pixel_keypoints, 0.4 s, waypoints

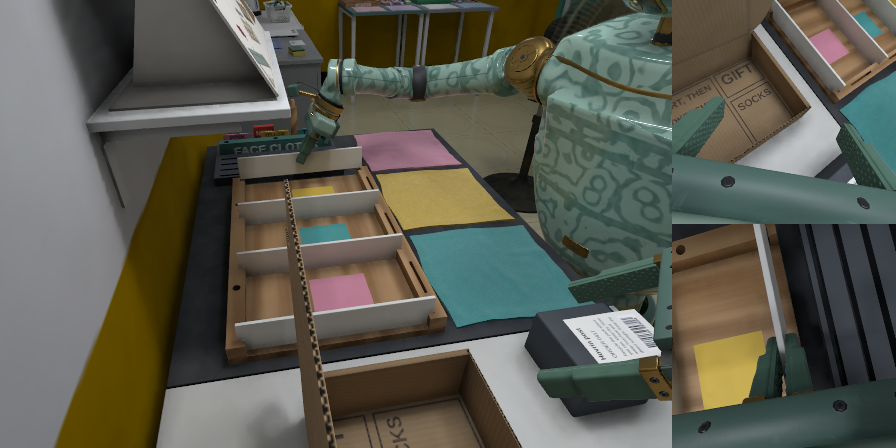R -84 -161 1009, -48 77 42, -17 -56 81, 5. L 203 91 357, -57 36 74, 57 -47 67, 110. Base. Camera 522, -1 -82 -57

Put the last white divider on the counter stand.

R487337504465403506464399500 L890612497749593499719743501 B500500500
